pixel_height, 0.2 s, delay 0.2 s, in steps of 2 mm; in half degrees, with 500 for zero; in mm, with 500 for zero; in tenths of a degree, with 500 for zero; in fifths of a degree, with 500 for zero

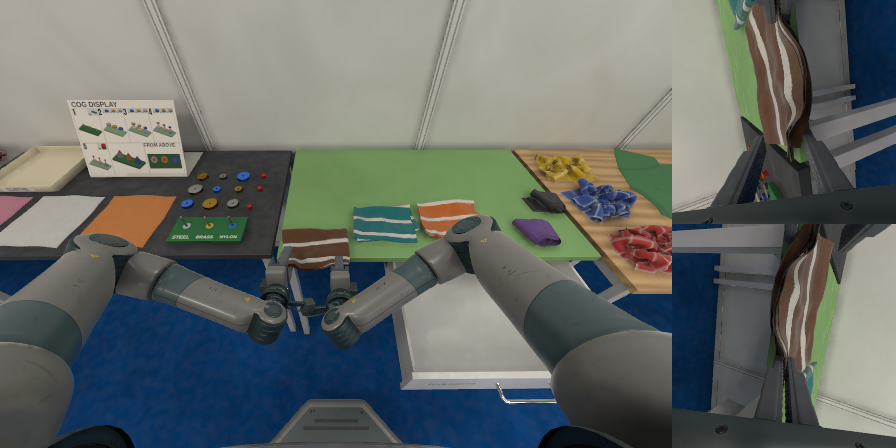R 10 661 434, -1 39 92, 0 -92 39, 4. L -147 646 436, 0 41 91, 0 91 -41, 50. Base. Head 0 48. Camera 1473, 0 75 67, 100 0 0

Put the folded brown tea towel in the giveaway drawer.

R338261405499500500497 L287259416501500500500 B500500500
